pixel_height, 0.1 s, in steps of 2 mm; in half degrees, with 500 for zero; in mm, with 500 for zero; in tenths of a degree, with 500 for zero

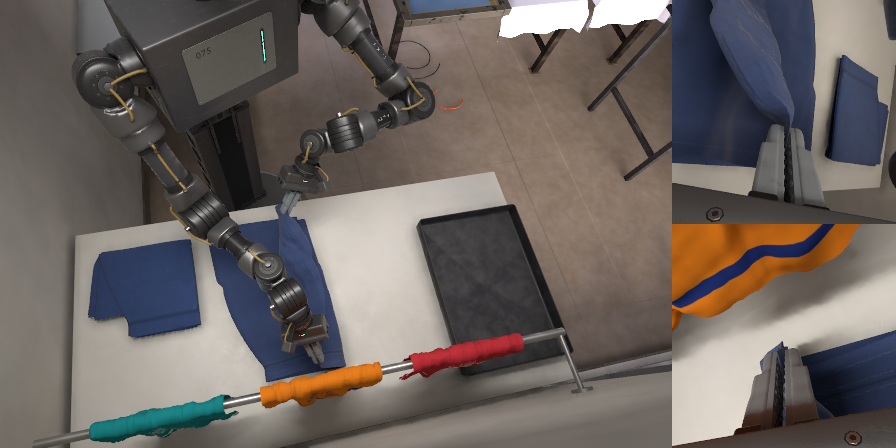R 33 1174 140, 37 74 -56, -93 34 -17, 4. L -63 1090 520, -39 74 -55, -82 -55 -15, 3. Base. Camera 2089, 6 91 40, 100 -7 0

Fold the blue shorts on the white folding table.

R323353458501497499497 L288206499500498500499 B500500491
